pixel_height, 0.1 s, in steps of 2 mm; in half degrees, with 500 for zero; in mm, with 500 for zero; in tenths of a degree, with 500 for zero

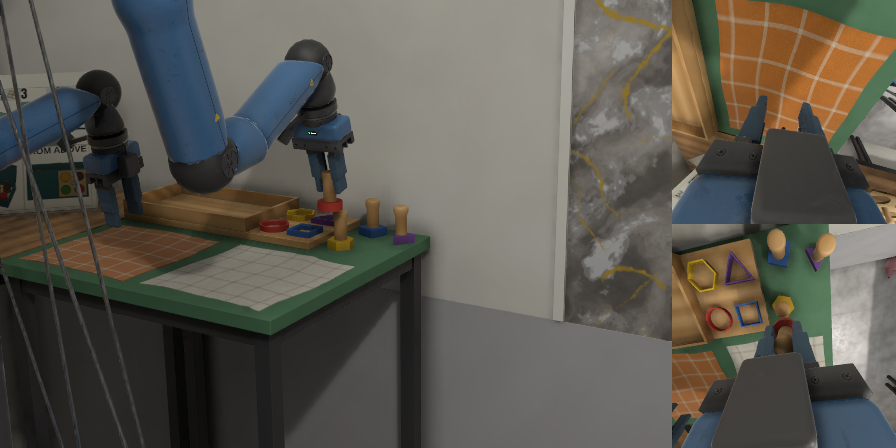R -18 437 1818, 15 97 21, 84 -1 -54, 25. L -383 487 1833, 9 98 15, -53 17 -83, 47. Base. Camera 1360, -1 27 96, 100 2 0

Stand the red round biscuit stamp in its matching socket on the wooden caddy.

R309178461500500500487 L123213436 B500500500
